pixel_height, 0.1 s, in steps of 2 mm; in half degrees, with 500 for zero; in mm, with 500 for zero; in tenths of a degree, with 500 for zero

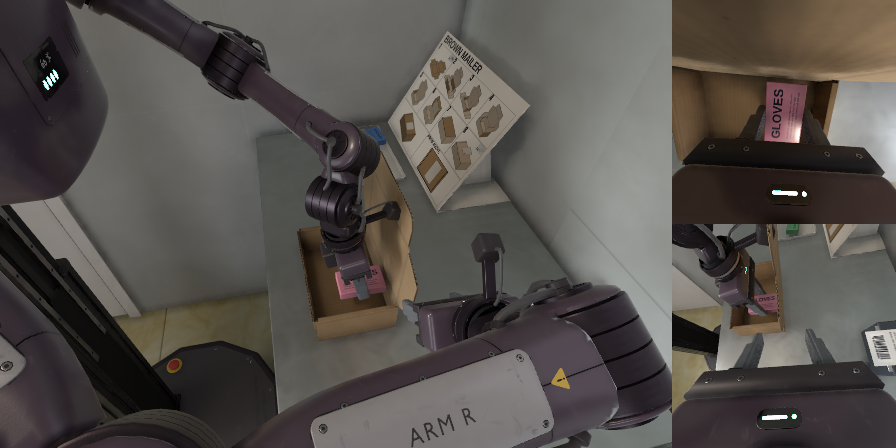R 124 466 303, -18 70 69, 98 6 19, 60. L 29 585 435, 20 98 4, 19 0 -98, 50. Base. Camera 1456, -2 71 71, 100 2 0

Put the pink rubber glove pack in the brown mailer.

R432303495 L357289419500500500494 B500500500
